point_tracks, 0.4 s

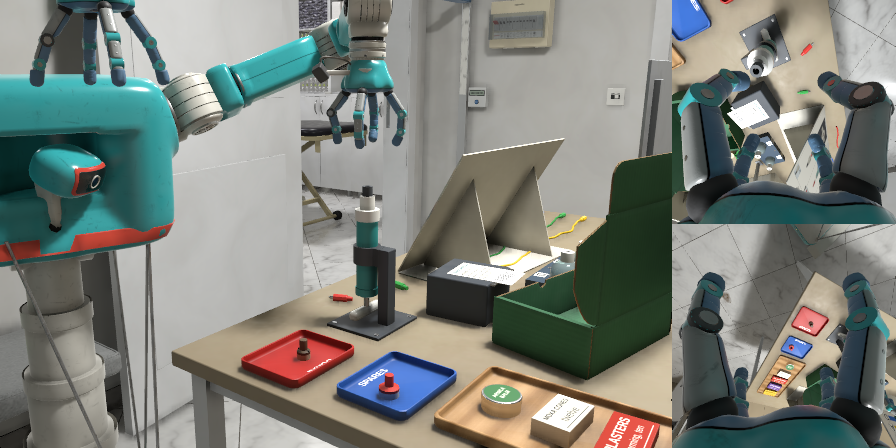R -281 -178 748, 0 97 23, 84 -13 53, 126, tips 0 -73 123, 72 0 123, 0 72 123, -72 0 123. L 51 -143 1034, 0 97 23, -96 -6 26, 84, tips 0 49 123, 49 0 123, 0 -49 123, -49 0 123. Camera 410, 0 -97 -23
0: (92.6, -30.9, 0.720)
1: (35.9, 75.7, 0.710)
2: (161.9, 75.1, 0.787)
3: (0.000, -0.073, 0.123)
4: (0.072, 0.000, 0.123)
5: (0.000, 0.072, 0.123)
6: (-0.072, 0.000, 0.123)
10: (366.3, 62.9, 1.006)
11: (335.5, 136.5, 1.048)
12: (396.7, 137.9, 1.021)
13: (0.000, 0.049, 0.123)
14: (0.049, 0.000, 0.123)
15: (0.000, -0.049, 0.123)
16: (-0.049, 0.000, 0.123)

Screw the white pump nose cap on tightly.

done
